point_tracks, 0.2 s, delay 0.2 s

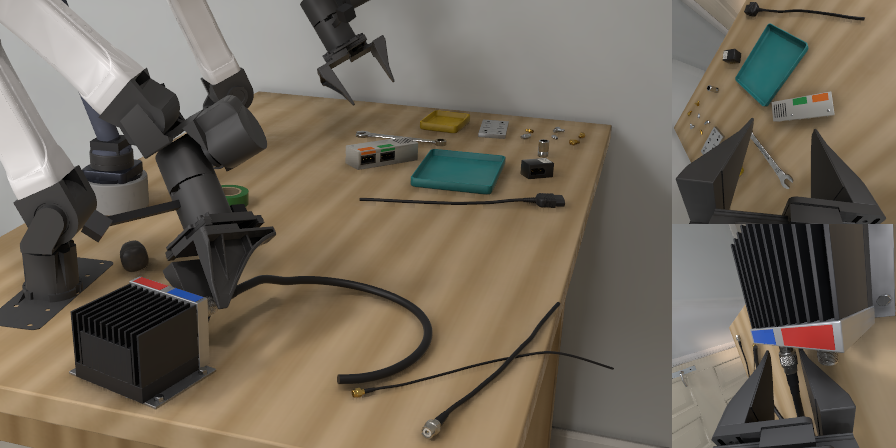R -132 87 1038, 40 87 -30, -61 50 62, 36. L 59 -231 1682, 50 86 -2, -86 50 -1, 75. Camera 510, 1 -93 -36
0: (169.0, 207.1, 1.074)
1: (223.0, 293.8, 1.020)
2: (194.7, 317.6, 1.055)
10: (334.0, 25.9, 1.684)
11: (345.5, 100.8, 1.682)
12: (393.8, 72.6, 1.682)

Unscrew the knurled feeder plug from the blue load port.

0: (152.4, 229.0, 1.100)
1: (212.0, 293.9, 1.032)
2: (200.9, 317.9, 1.053)
10: (334.0, 25.9, 1.684)
11: (345.4, 100.8, 1.682)
12: (393.8, 72.6, 1.682)
